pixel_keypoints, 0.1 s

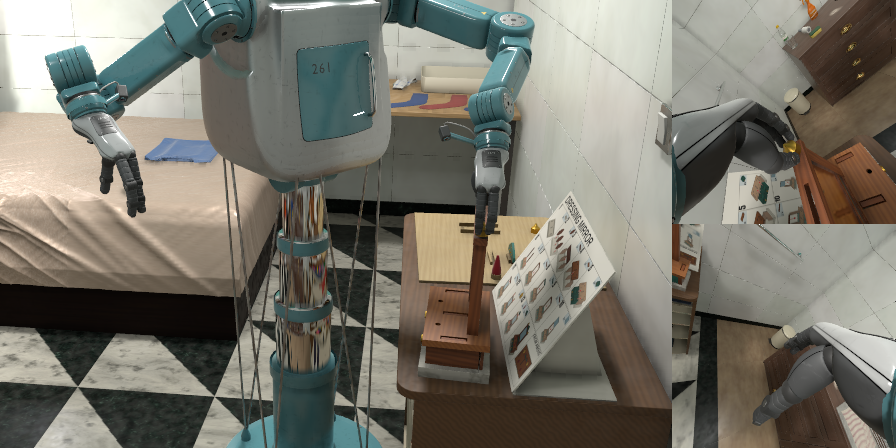R -355 -45 1263, -1 92 38, 65 30 -70, 96, tips 15 -12 123, 21 106 124, 4 106 125. L 268 1 1403, -2 94 34, 4 -34 94, 18, tips 15 -30 124, 24 -63 125, 6 -63 125. Base. Camera 832, 1 -93 -38

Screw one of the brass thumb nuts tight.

R278353500t500500500i500500500 L650406500644497495645504505t500491498i499505499m500504499 B500500500
